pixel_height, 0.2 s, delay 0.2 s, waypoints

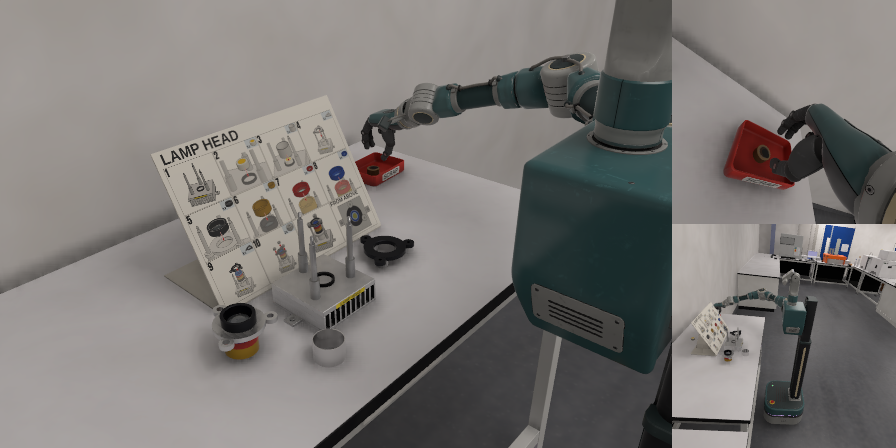R 81 569 1415, -14 94 30, -60 -32 73, 39, tips 15 19 124, 24 73 125, 6 74 125, -10 40 63, -22 39 57. Base. Camera 643, -2 48 88, 100 4 0

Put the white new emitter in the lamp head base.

R387138106476481521499t500501500i500500500m500500499r500500503l500500502 B500500500
